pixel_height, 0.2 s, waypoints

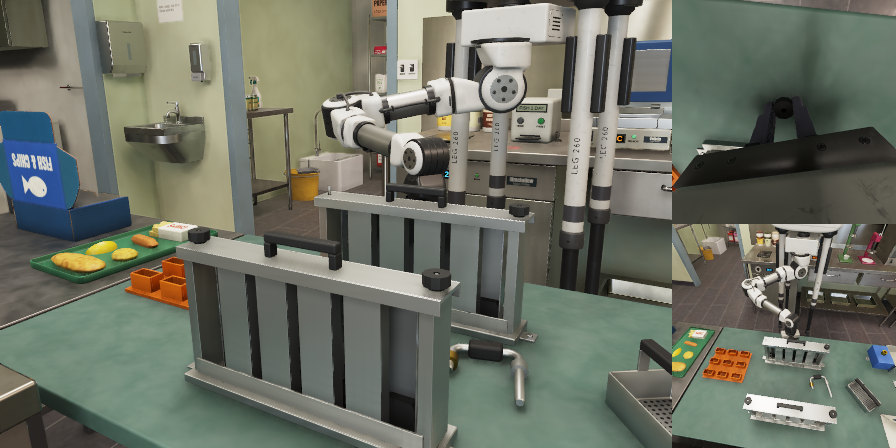R 146 373 950, -3 100 1, 97 3 -25, 25. Base. Camera 387, -1 27 96, 100 3 0

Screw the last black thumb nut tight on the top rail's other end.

R419275016500500500475 B500500500
